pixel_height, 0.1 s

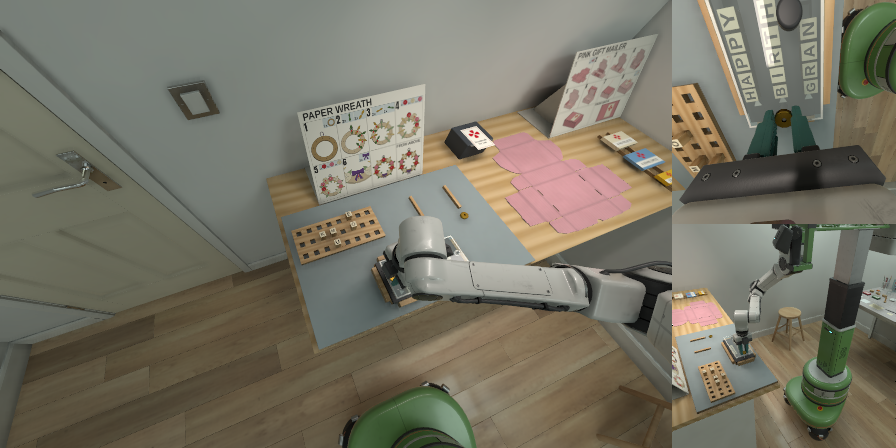R 155 589 169, 1 100 0, 38 0 -92, 23. Base. Head -20 61. Camera 670, 0 87 49, 100 0 0

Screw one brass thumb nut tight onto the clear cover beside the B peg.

R393275081501558501486 B500500500 E501500
